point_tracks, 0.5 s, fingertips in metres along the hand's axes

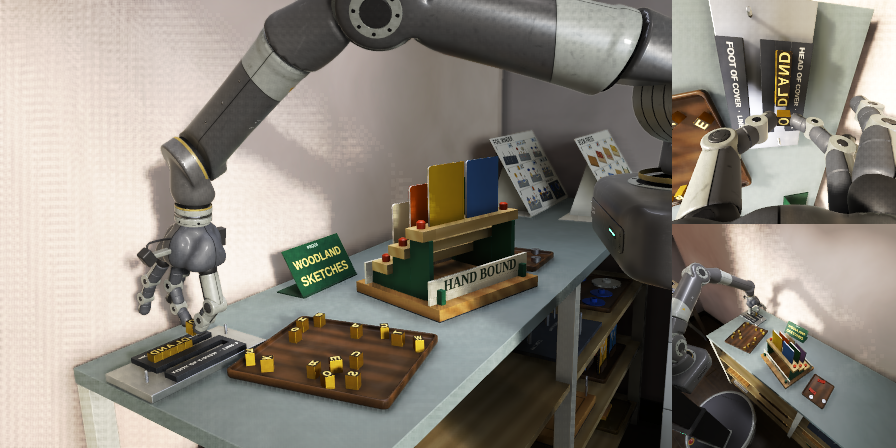R -245 161 974, -9 95 31, -78 -26 57, 14, tips 0 -21 175, 30 94 176, 0 17 177, -30 98 175. Base. Camera 1297, -5 -98 -21
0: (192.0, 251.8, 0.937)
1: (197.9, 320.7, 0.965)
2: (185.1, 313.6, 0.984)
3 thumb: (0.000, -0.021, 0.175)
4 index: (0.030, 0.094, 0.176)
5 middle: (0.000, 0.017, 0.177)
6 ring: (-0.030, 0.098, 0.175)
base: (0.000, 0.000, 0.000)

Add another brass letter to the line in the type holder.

0: (192.4, 260.6, 0.939)
1: (195.7, 327.5, 0.971)
2: (188.2, 323.2, 0.983)
3 thumb: (0.000, -0.012, 0.172)
5 middle: (0.000, 0.005, 0.172)
